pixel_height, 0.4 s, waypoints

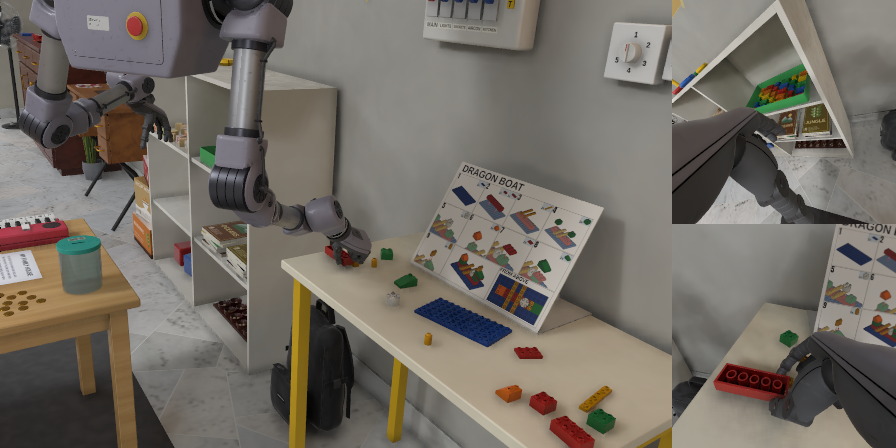R 61 627 1454, -15 90 41, 93 -2 38, 17, tips 15 25 124, 22 69 126, 5 45 63, -12 43 56, -28 40 51. L -526 428 1824, 0 100 0, -39 0 -92, 96, tips 15 12 123, 26 -105 124, 5 -106 125, -16 -106 122, -40 -102 103. Base. Camera 647, 2 34 94, 100 -5 0

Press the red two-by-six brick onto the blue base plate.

R348249049484489489483t502512497i499484495m500500500r500500500l500500500 L155141219 B500500500
